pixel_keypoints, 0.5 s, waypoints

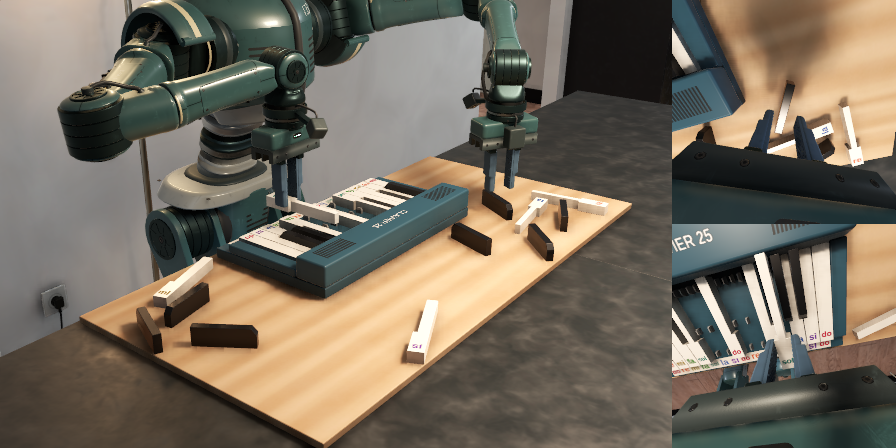R -78 -45 1330, 1 92 39, -63 31 -71, 21. L 294 -75 1481, 0 91 41, 93 -15 33, 30. Base. Camera 587, -1 -92 -40

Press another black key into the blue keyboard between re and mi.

R452367503458471498450476509 L665353503672445503648450503 B500500500
